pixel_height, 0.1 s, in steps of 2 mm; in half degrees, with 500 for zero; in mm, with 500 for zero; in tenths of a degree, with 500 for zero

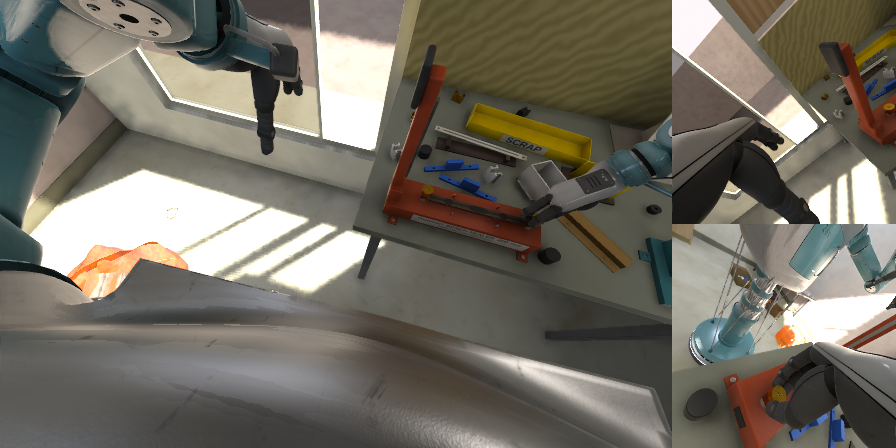R 430 476 241, 0 100 1, -98 0 -17, 17, tips 16 28 124, 24 60 125, 6 59 125. L -77 253 292, 0 100 0, -24 0 -97, 96, tips 15 12 123, 21 -106 124, 4 -106 125. Base. Camera 1360, 0 90 43, 100 0 0

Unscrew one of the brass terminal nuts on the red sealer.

R538218442499443499485t499508498i499495499m500494497 L281113553
